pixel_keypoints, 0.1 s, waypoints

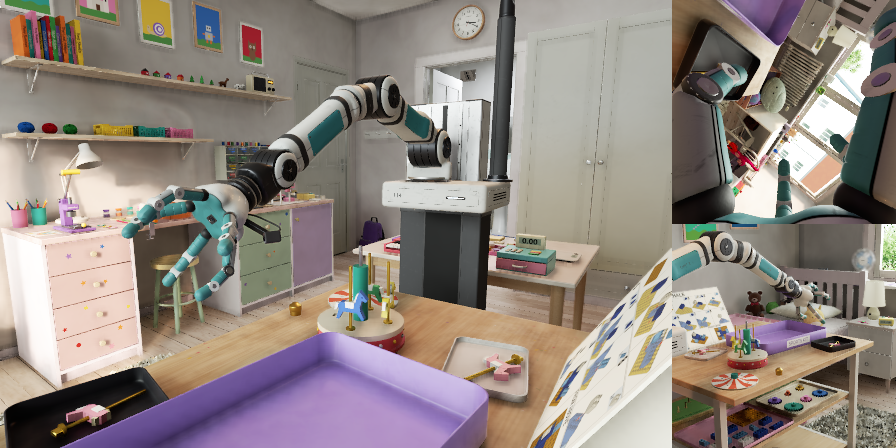R -241 44 600, -51 57 -64, -60 -77 -21, 129, tips 0 -74 147, 112 -37 129, 42 58 147, -43 59 147, -113 -36 129. Base. Camera 362, -1 -99 -16

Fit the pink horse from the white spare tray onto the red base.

R402473500379591506319496501t500509500i500500500m491488500r508488500l500500501 B500500500
